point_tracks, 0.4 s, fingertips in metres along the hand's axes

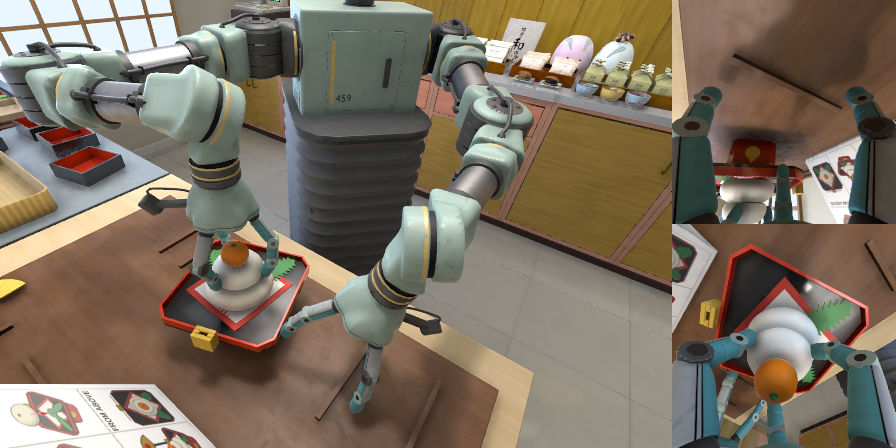R -160 62 516, -5 81 59, 35 -54 76, 70, tips 0 -42 145, 22 28 143, -50 10 145. L -1 183 496, -43 68 59, 37 73 -58, 142, tips 0 82 147, 71 -41 147, -65 -39 149. Base. Camera 515, 5 -77 -63
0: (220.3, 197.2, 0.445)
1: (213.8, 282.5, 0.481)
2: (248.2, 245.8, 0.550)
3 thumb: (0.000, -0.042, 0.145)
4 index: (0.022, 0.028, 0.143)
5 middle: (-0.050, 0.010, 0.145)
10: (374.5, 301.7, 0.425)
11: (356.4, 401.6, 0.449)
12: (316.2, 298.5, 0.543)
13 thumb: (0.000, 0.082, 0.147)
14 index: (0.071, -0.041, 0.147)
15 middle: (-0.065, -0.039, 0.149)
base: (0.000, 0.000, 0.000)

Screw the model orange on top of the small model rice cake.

0: (225.0, 204.9, 0.446)
1: (225.0, 284.3, 0.493)
2: (248.6, 251.4, 0.549)
3 thumb: (0.000, -0.005, 0.131)
4 index: (-0.006, -0.003, 0.124)
5 middle: (0.008, -0.005, 0.122)
10: (366.3, 301.4, 0.428)
11: (349.9, 400.6, 0.453)
12: (311.2, 298.4, 0.546)
15 middle: (-0.093, -0.052, 0.133)
